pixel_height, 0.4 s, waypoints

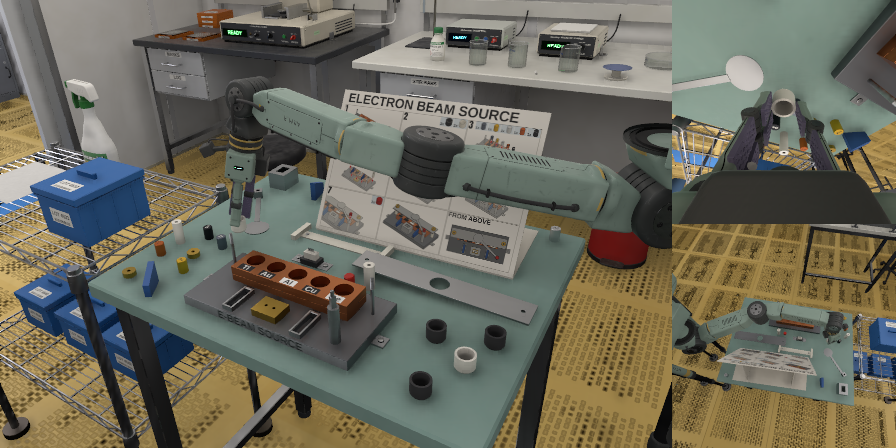R -226 525 1006, -23 97 2, -9 0 -100, 30. Base. Camera 595, -2 49 87, 100 5 0

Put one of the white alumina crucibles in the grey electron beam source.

R269223109500536499493 B500500500
